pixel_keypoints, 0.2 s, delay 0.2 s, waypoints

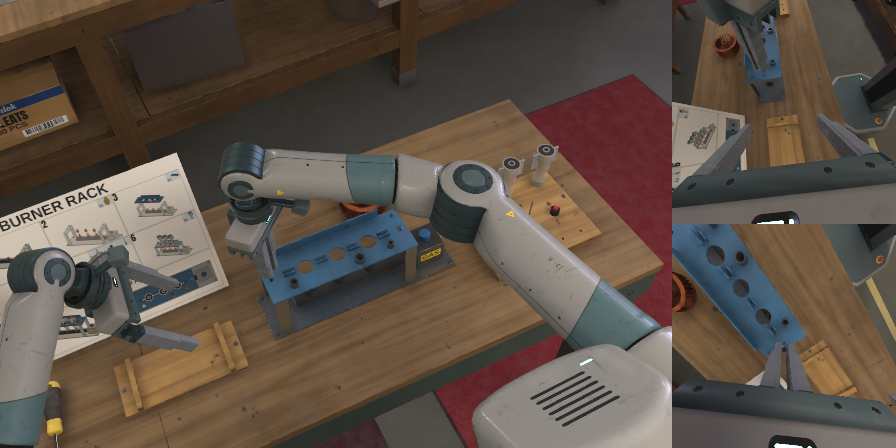R -124 79 1217, 6 61 79, -35 75 -56, 10. L -267 151 1133, 56 31 76, 40 70 -59, 120. Base. Camera 1162, -6 -62 -78

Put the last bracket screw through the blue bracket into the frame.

R423508508435561506431575510 L287607500355681501333584500 B501501500
